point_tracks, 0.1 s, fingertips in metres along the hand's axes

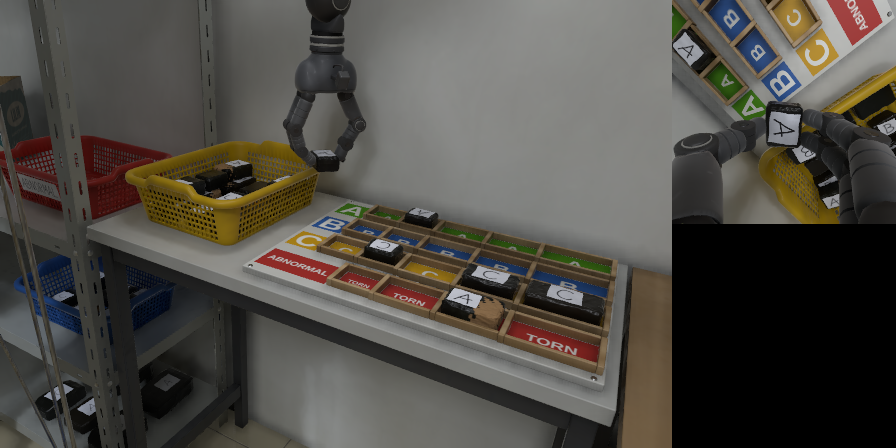R -22 -134 980, -4 92 40, -95 10 -31, 40, tips 0 -32 176, 15 31 178, -15 31 178. Base. Camera 398, 5 -92 -39
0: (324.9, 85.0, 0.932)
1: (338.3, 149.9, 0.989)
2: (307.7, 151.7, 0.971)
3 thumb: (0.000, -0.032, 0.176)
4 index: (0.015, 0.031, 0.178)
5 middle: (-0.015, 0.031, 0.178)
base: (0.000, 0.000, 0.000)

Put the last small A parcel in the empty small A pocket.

0: (340.2, 88.0, 0.932)
1: (348.7, 152.2, 0.991)
2: (327.4, 155.0, 0.970)
3 thumb: (0.000, -0.026, 0.174)
4 index: (0.015, 0.026, 0.177)
5 middle: (-0.015, 0.025, 0.177)
